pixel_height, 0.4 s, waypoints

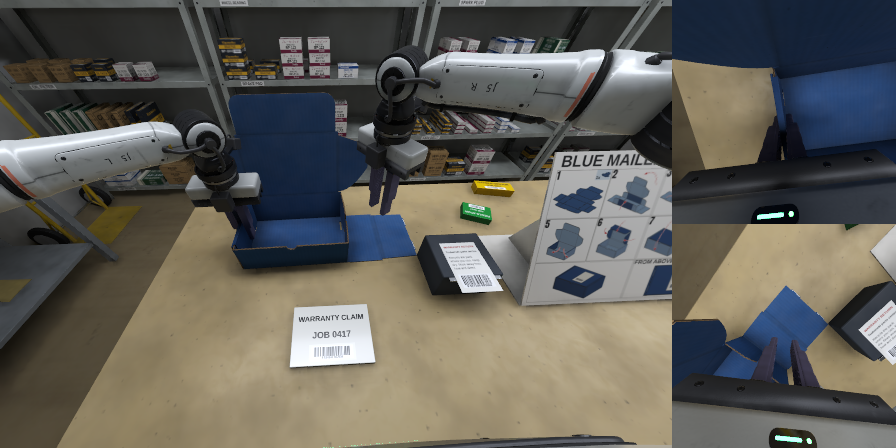R 101 339 394, 2 100 5, 60 3 -80, 25. L -220 414 373, -1 100 7, 100 0 8, 9. Base. Camera 451, 0 72 70, 100 0 0

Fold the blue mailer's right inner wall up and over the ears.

R409210085504437496476 L247233034500500500493 B500500500
